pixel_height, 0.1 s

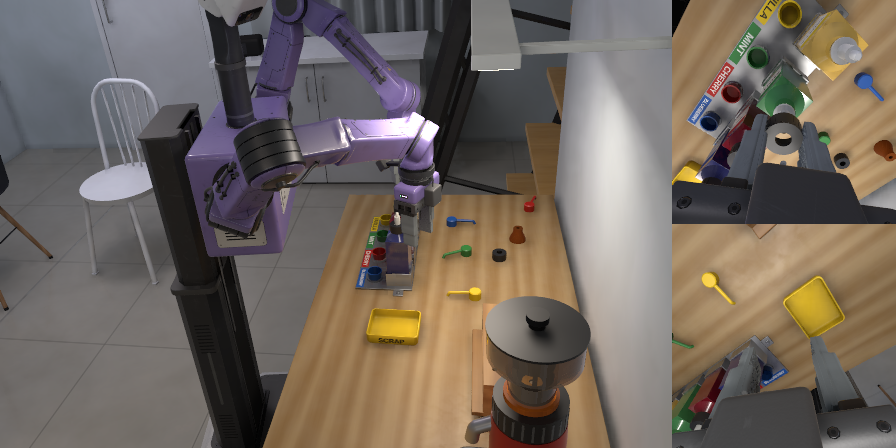R 102 674 1075, 0 100 0, -60 0 -80, 50. L 100 706 1397, 0 100 0, 95 0 33, 32. Base. Camera 905, -5 51 86, 100 10 0

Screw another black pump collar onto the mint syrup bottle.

R417232231 L402181183500500500468 B500500500
